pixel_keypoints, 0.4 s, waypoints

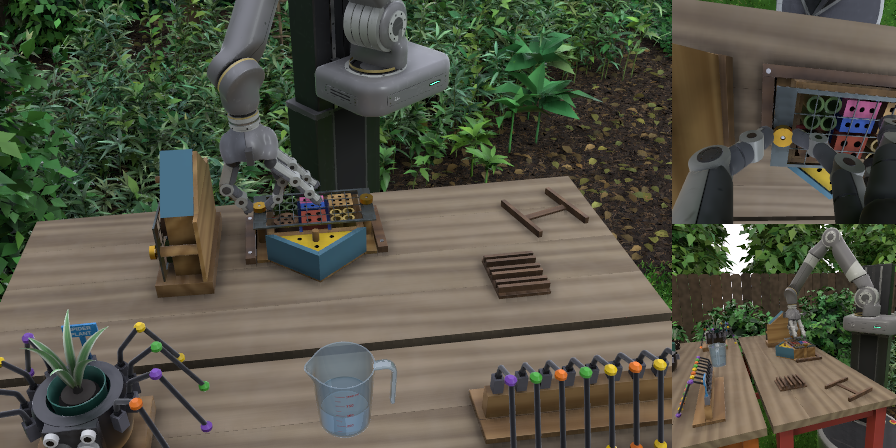R -158 -45 1439, 9 82 56, 99 -15 6, 20, tips 0 -25 175, 30 118 163, 0 19 178, -30 116 164. Base. Camera 863, -4 -83 -56

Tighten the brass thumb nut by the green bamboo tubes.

R414388501418465502428466497t500530486i500487509m500457475r500487509 B500500500
